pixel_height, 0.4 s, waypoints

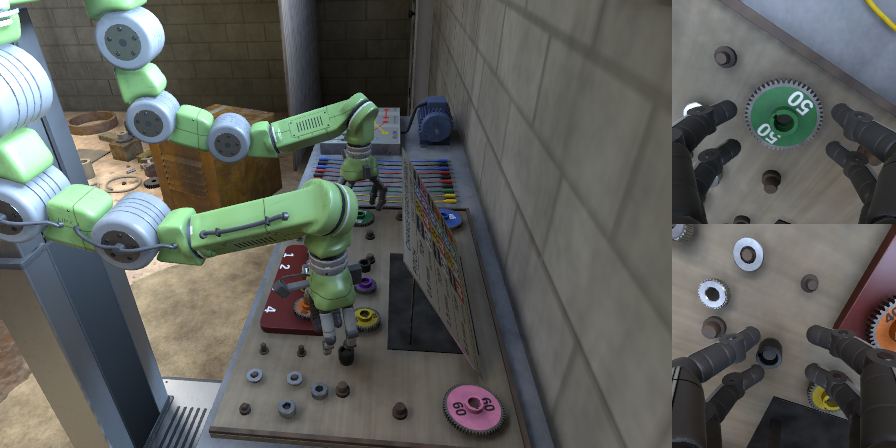R -27 586 583, 0 100 0, -31 0 95, 37, tips 18 -26 147, 18 26 146, -18 26 146, -18 -26 146. L 40 605 1054, 0 100 0, 92 0 39, 76, tips 18 46 146, 18 -46 147, -18 -46 146, -18 46 146. Base. Camera 656, -2 53 85, 100 4 0

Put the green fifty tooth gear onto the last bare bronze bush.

R331333069500500500501t500500500i500500500m500500500r500500500 L359215025500500500501t500500500i500500500m500500500r500500500 B500500500
